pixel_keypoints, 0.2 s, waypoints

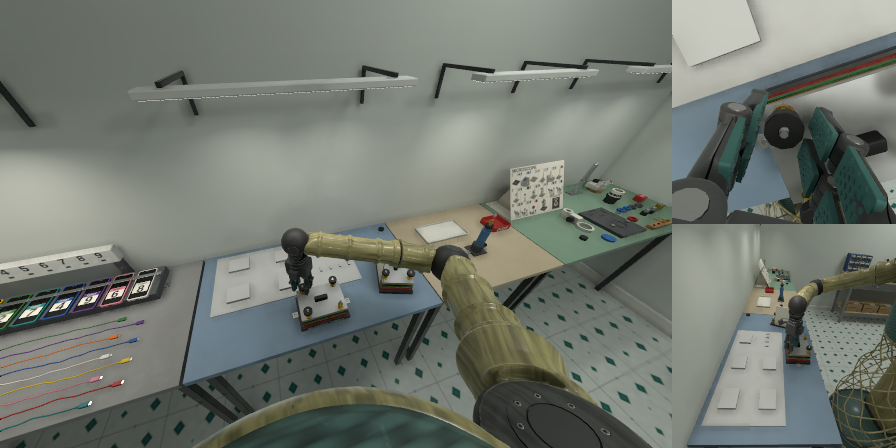R -128 232 850, 0 77 64, 95 20 -24, 38. Base. Camera 830, 0 -77 -64

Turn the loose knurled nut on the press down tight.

R462559500458591488474588511 B500500500
